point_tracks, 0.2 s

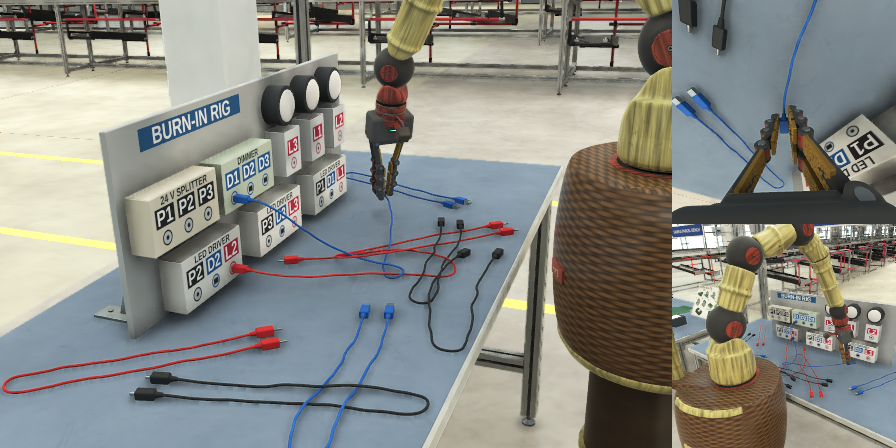R 106 -80 1637, -4 85 53, -95 14 -29, 14. Camera 558, -4 -94 -35
0: (387.2, 137.2, 1.573)
1: (390.2, 185.6, 1.641)
2: (376.0, 187.5, 1.632)

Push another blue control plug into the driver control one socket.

0: (384.6, 135.8, 1.584)
1: (381.4, 184.5, 1.650)
2: (374.3, 186.3, 1.640)
